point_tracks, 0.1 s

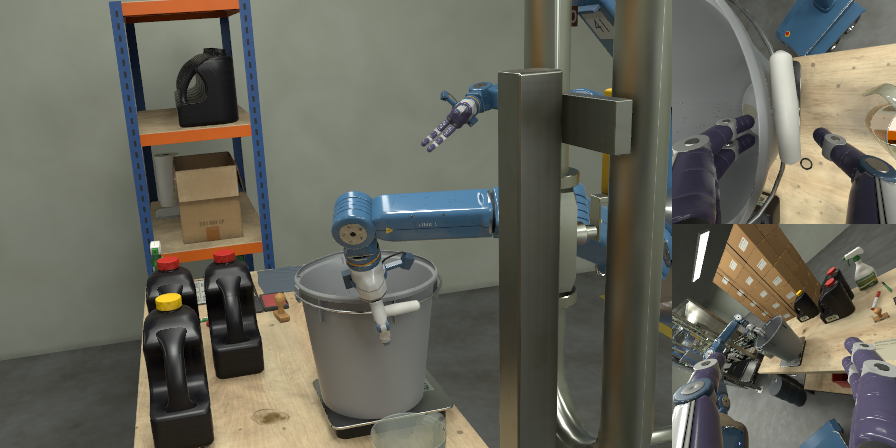R 287 -256 1909, -59 49 -65, -42 50 76, 126, tips 0 -75 146, 12 74 147, -12 74 147. L 77 174 1272, 21 77 61, 19 58 -80, 64, tips 0 41 145, 12 -40 146, -12 -40 147. Camera 761, -7 -96 -26
0: (462.6, 110.8, 1.986)
1: (456.3, 111.0, 1.854)
2: (427.6, 143.9, 1.964)
3: (0.000, -0.075, 0.146)
4: (0.012, 0.074, 0.147)
5: (-0.012, 0.074, 0.147)
10: (366.0, 271.1, 1.199)
11: (383.8, 336.3, 1.238)
12: (372.7, 304.3, 1.305)
13: (0.000, 0.041, 0.145)
14: (0.012, -0.040, 0.146)
15: (-0.012, -0.040, 0.147)

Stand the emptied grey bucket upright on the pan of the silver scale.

0: (462.6, 111.0, 1.987)
1: (456.3, 111.1, 1.854)
2: (427.6, 144.1, 1.965)
10: (360.8, 253.5, 1.183)
11: (379.2, 320.4, 1.222)
12: (367.9, 288.2, 1.290)
13: (0.000, 0.042, 0.145)
14: (0.012, -0.041, 0.146)
15: (-0.012, -0.041, 0.147)
